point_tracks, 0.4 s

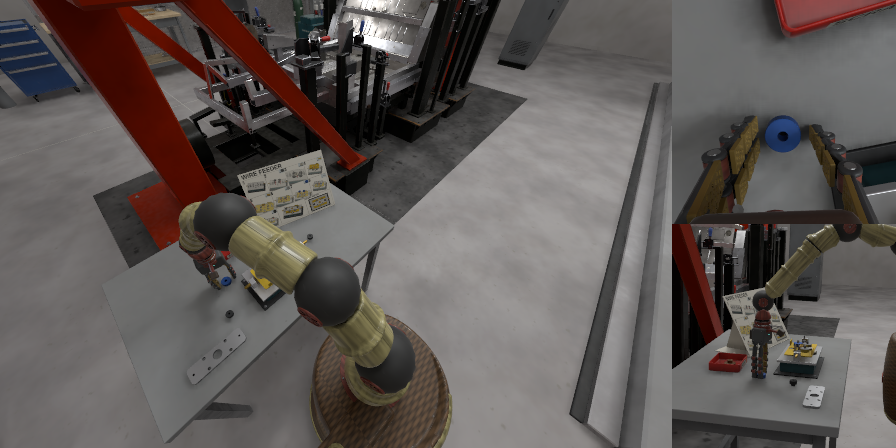R -467 232 966, -1 64 77, 82 -44 37, 56. Base. Camera 923, 1 -63 -77
0: (212.4, 264.0, 0.873)
1: (214.9, 283.1, 0.952)
2: (232.9, 273.4, 0.980)
base: (0.000, 0.000, 0.000)

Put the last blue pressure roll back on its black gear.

0: (212.5, 264.1, 0.874)
1: (218.1, 281.5, 0.958)
2: (230.0, 275.1, 0.976)
